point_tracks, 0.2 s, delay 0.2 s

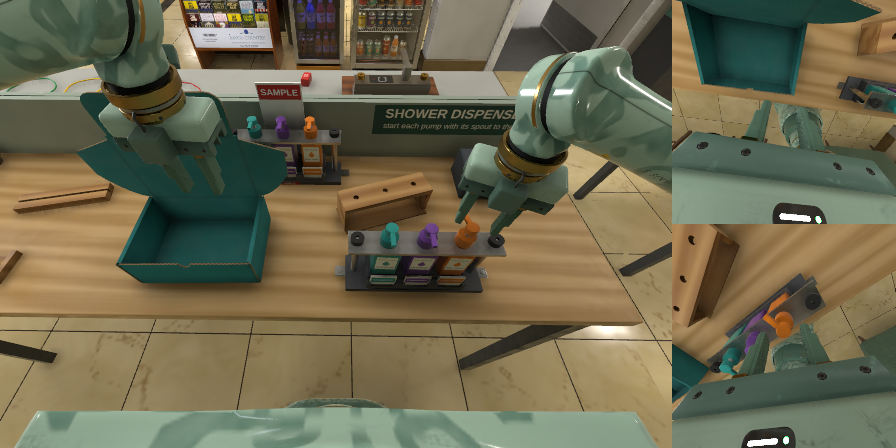R 227 -5 444, 0 56 83, 91 34 -23, 44. L -192 -58 398, 0 57 82, 100 7 -5, 36. Base. Head 0 55. Camera 1354, 0 -57 -82
0: (519.2, 163.6, 0.345)
1: (457.4, 212.8, 0.451)
2: (499.0, 226.6, 0.436)
10: (155.2, 105.3, 0.299)
11: (219.2, 183.8, 0.396)
12: (181.1, 181.3, 0.399)
base: (0.000, 0.000, 0.000)
head: (0.001, 0.961)

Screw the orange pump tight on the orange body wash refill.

0: (504.8, 183.4, 0.374)
1: (454.1, 238.9, 0.465)
2: (482.9, 224.2, 0.482)
10: (155.3, 105.3, 0.299)
11: (219.2, 183.8, 0.396)
12: (181.1, 181.3, 0.399)
